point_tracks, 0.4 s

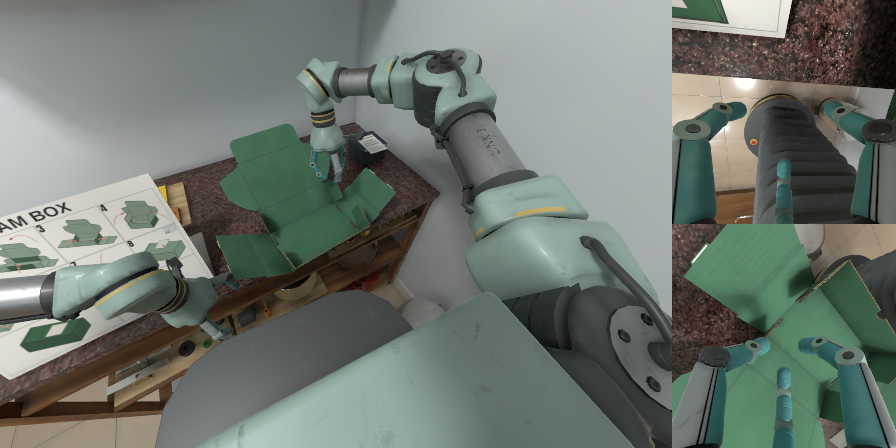R -7 -144 664, 15 73 67, -64 59 -50, 38, tips 0 -27 147, 23 14 147, -24 13 146. L -272 198 521, 8 48 87, 42 -81 41, 96, tips 0 58 147, 48 -28 147, -47 -27 147. Base. Head -24 51. Camera 1395, 0 -62 -78
0: (325.6, 134.2, 0.584)
1: (338.8, 169.9, 0.679)
2: (326.3, 179.2, 0.649)
3: (0.000, -0.027, 0.147)
4: (0.023, 0.014, 0.147)
5: (-0.024, 0.013, 0.146)
10: (183.8, 298.3, 0.416)
11: (233.2, 285.0, 0.544)
12: (201.6, 333.2, 0.497)
13: (0.000, 0.058, 0.147)
14: (0.048, -0.028, 0.147)
15: (-0.047, -0.027, 0.147)
base: (0.000, 0.000, 0.000)
head: (-0.422, 0.898)

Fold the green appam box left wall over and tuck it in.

0: (327.5, 137.3, 0.615)
1: (341.7, 172.9, 0.700)
2: (326.0, 180.0, 0.680)
5: (-0.024, 0.013, 0.147)
10: (186.1, 295.7, 0.419)
11: (235.1, 283.0, 0.548)
12: (203.1, 331.1, 0.500)
13: (0.000, 0.056, 0.146)
14: (0.049, -0.028, 0.147)
15: (-0.049, -0.028, 0.147)
